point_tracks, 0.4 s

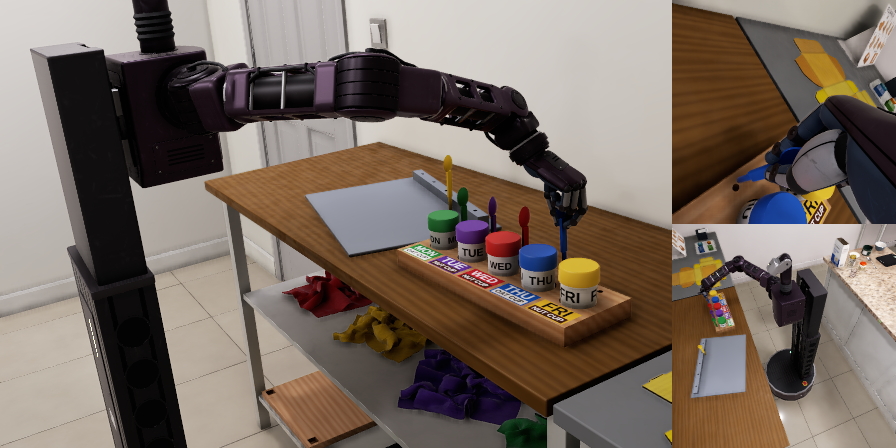R 367 -7 1156, 10 93 34, 81 13 -57, 0, tips 12 31 105, 19 42 106, 5 45 105, -9 34 52, -18 33 48. Base. Camera 549, -9 -94 -34
0: (564.5, 146.5, 1.115)
1: (557.2, 218.2, 1.162)
2: (569.8, 219.7, 1.151)
3: (0.012, 0.031, 0.105)
4: (0.019, 0.042, 0.106)
5: (0.005, 0.045, 0.105)
6: (-0.009, 0.034, 0.052)
7: (-0.018, 0.033, 0.048)
base: (0.000, 0.000, 0.000)

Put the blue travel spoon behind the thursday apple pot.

0: (564.5, 149.9, 1.115)
1: (557.2, 221.4, 1.162)
2: (569.5, 223.0, 1.151)
3: (0.013, 0.035, 0.104)
4: (0.020, 0.044, 0.105)
5: (0.005, 0.044, 0.105)
6: (-0.008, 0.034, 0.053)
